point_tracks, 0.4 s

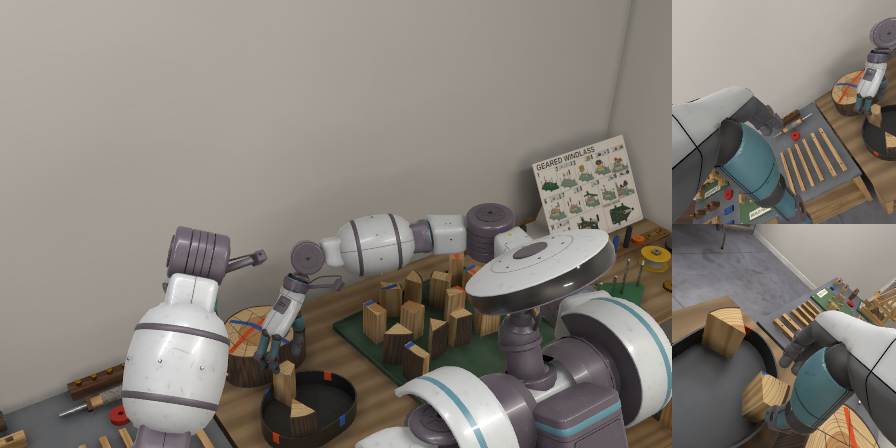R -125 323 1850, 1 86 51, -63 40 -66, 58, tips 22 18 153, 30 97 154, 6 97 154. L -245 182 1352, 1 86 51, 52 43 -74, 119, tips 21 14 152, 30 -130 154, 6 -130 154. Base. Camera 1368, -1 -86 -52
0: (281.3, 316.6, 1.789)
1: (294.3, 348.1, 1.876)
2: (272.4, 364.7, 1.824)
3: (0.022, 0.018, 0.153)
4: (0.030, 0.097, 0.154)
5: (0.006, 0.097, 0.154)
10: (189.0, 270.1, 1.291)
11: (212.2, 347.9, 1.301)
12: (181.9, 305.9, 1.404)
13: (0.021, 0.014, 0.152)
14: (0.030, -0.130, 0.154)
15: (0.006, -0.130, 0.154)
base: (0.000, 0.000, 0.000)

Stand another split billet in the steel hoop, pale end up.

0: (297.6, 298.6, 1.783)
1: (314.4, 334.4, 1.858)
2: (284.5, 343.4, 1.831)
10: (189.4, 270.1, 1.290)
11: (212.6, 347.9, 1.301)
12: (182.2, 305.9, 1.403)
